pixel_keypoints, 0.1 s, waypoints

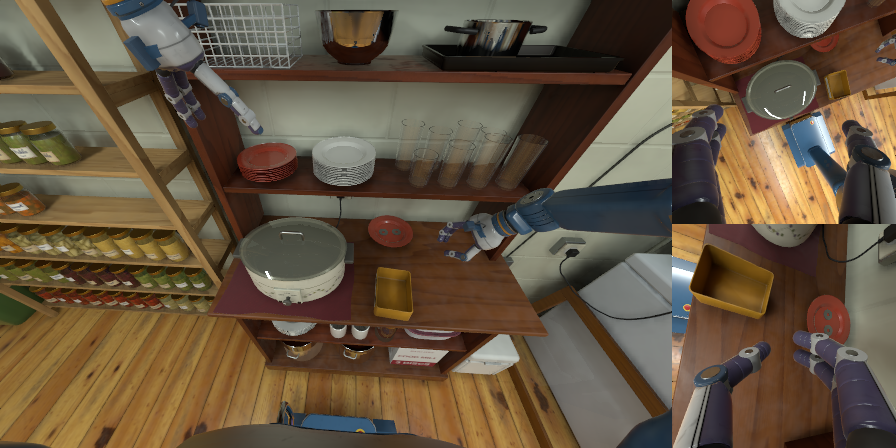R 326 61 659, -46 38 80, -9 -92 39, 24, tips 0 -23 146, 12 18 147, -12 18 147. L -196 -178 384, 20 49 85, 88 28 -38, 126, tips 0 75 145, 12 -74 147, -12 -74 147. Camera 705, 0 -72 -69

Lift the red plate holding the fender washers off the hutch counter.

R634513592599539588596523577t500505500i500499500m500499500 L325219503
